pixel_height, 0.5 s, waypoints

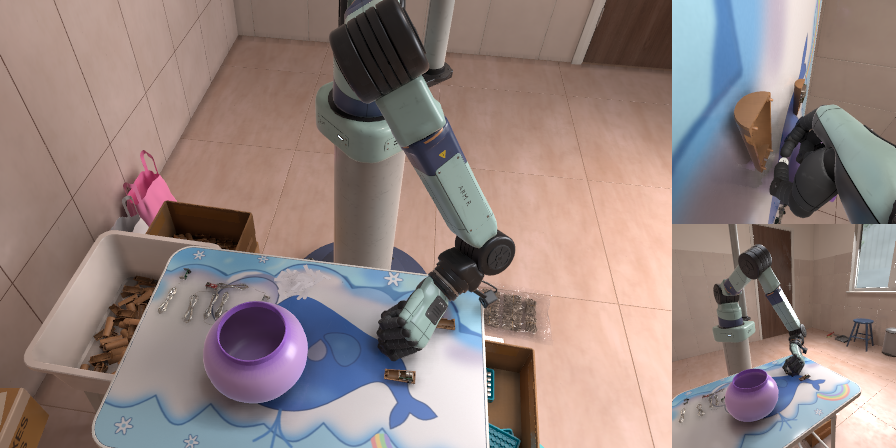R 74 797 474, -81 58 12, -14 0 -99, 1, tips 18 33 107, 19 55 108, 7 43 68, -10 42 60, -22 40 54. Camera 802, 0 74 68, 100 -1 0

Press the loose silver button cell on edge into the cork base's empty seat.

R376335005500500500510t500495500i499510500m500500504r500500502l501500502
